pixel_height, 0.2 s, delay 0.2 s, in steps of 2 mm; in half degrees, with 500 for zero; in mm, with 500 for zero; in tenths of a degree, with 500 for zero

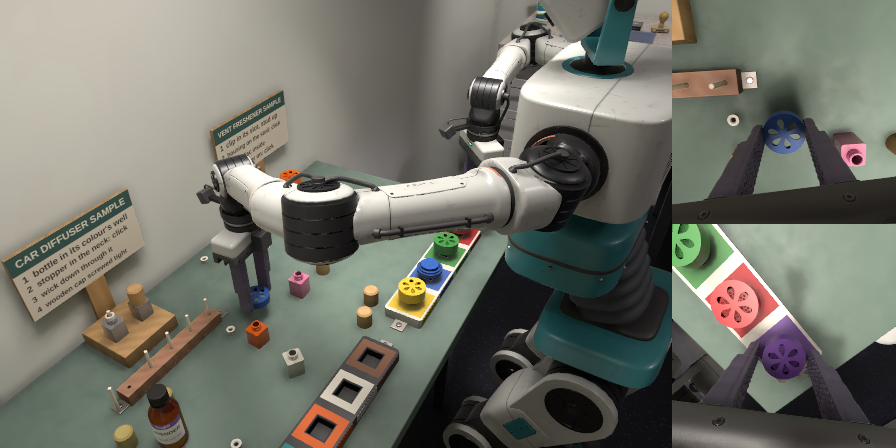R 283 681 1029, 0 100 0, -17 0 99, 60. L -185 690 755, 0 100 0, 45 0 89, 49. Base. Camera 1538, -3 58 82, 100 5 0

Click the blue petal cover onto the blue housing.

R473198432500500500500 L295274440500508499490 B500500500
